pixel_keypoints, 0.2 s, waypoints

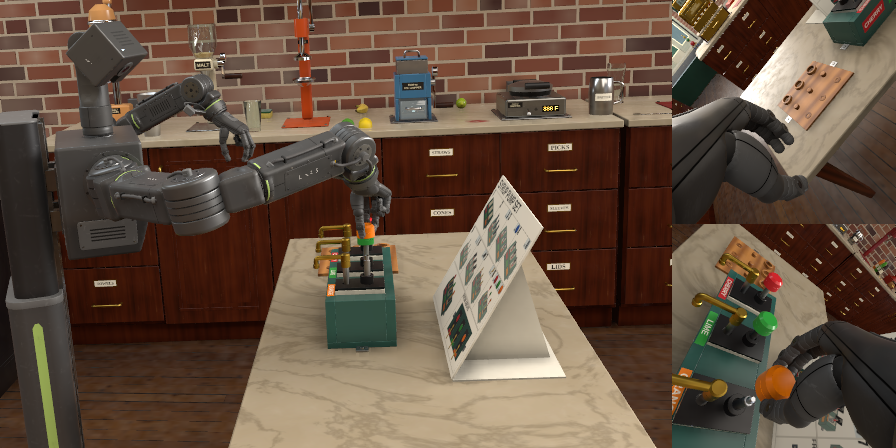R 57 10 1698, 5 97 25, 36 -25 90, 28, tips 13 17 104, 20 58 105, 5 57 105, -8 36 47, -18 35 42. L -254 -171 2296, 5 97 25, -96 -2 27, 33, tips 12 -17 105, 20 -62 105, 5 -62 105, -8 -34 55, -18 -33 50. Base. Camera 1448, -5 -97 -25

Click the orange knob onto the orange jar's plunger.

R527418501527514505532508497t501512497i500493498m500495498r500500500l501499501 L396329500392399500409399500t500500500r500500499l501500499 B500500500
